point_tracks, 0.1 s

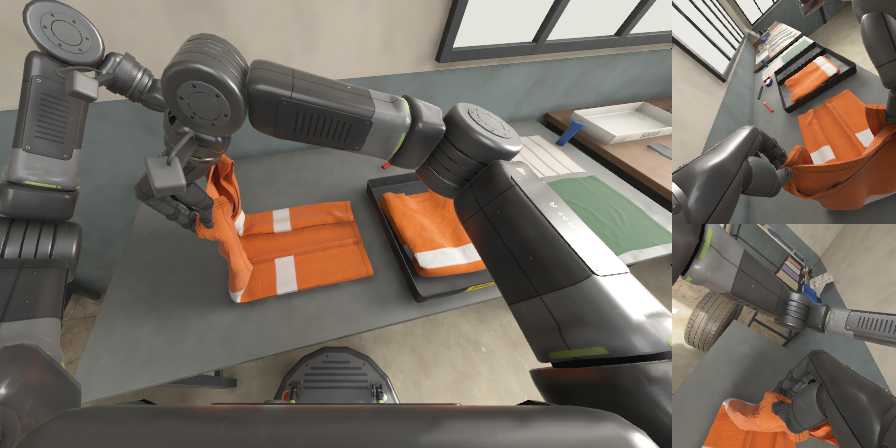R -226 -2 363, 0 60 80, -100 3 -3, 2, tips 15 31 124, 22 49 125, 4 47 126, -13 47 122, -27 49 110. L -265 -155 478, 0 61 80, -93 30 -23, 1, tips 15 -46 122, 18 -62 125, 4 -61 125, -13 -56 122, -27 -57 109. Base. Head 0 50. Camera 562, 0 -60 -80
0: (146.5, 160.7, 0.268)
1: (202.6, 221.6, 0.364)
2: (189.0, 221.9, 0.363)
3: (0.015, 0.031, 0.124)
4: (0.022, 0.049, 0.125)
5: (0.004, 0.047, 0.126)
6: (-0.013, 0.047, 0.122)
7: (-0.027, 0.049, 0.110)
10: (179.6, 89.6, 0.382)
11: (205.6, 151.5, 0.475)
12: (215.7, 149.3, 0.480)
13: (0.015, -0.046, 0.122)
14: (0.018, -0.062, 0.125)
15: (0.004, -0.061, 0.125)
16: (-0.013, -0.056, 0.122)
17: (-0.027, -0.057, 0.109)
base: (0.000, 0.000, 0.000)
head: (0.002, 0.874)

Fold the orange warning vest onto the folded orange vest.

0: (138.1, 162.1, 0.266)
1: (196.4, 222.8, 0.362)
2: (183.7, 223.2, 0.361)
3: (0.022, 0.075, 0.099)
4: (0.017, 0.022, 0.110)
5: (0.005, 0.034, 0.118)
6: (-0.013, 0.048, 0.122)
10: (173.0, 90.0, 0.379)
11: (200.4, 152.1, 0.473)
12: (210.6, 149.9, 0.477)
13: (0.022, -0.084, 0.097)
14: (0.020, -0.037, 0.114)
15: (0.005, -0.048, 0.119)
base: (0.000, -0.004, -0.009)
